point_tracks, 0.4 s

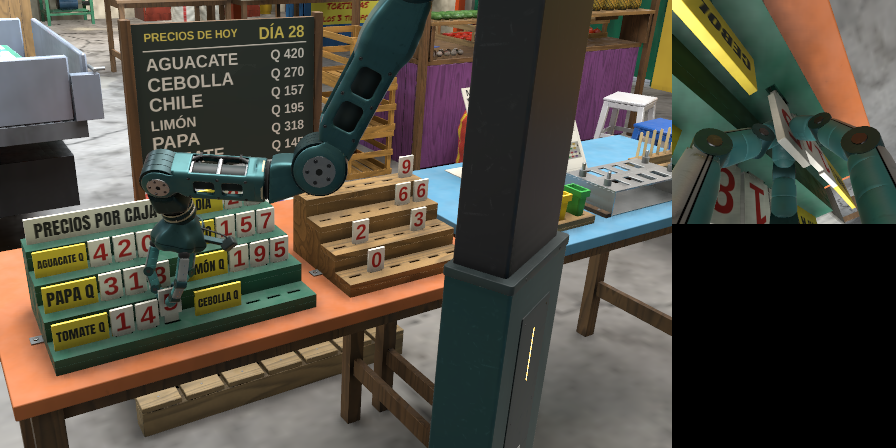R -306 131 1278, -22 95 21, -48 8 -87, 2, tips 0 -7 151, 12 7 152, -6 3 151. Base. Camera 709, 2 -92 -39
0: (178.6, 232.1, 1.254)
1: (171.5, 293.6, 1.288)
2: (163.4, 295.7, 1.269)
3: (0.000, -0.007, 0.151)
4: (0.012, 0.007, 0.152)
5: (-0.006, 0.003, 0.151)
base: (0.000, 0.000, 0.000)

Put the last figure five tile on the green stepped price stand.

0: (179.4, 239.9, 1.260)
1: (172.4, 300.9, 1.295)
2: (163.7, 303.1, 1.274)
3: (0.000, 0.006, 0.143)
4: (-0.008, -0.005, 0.139)
5: (0.012, -0.007, 0.139)
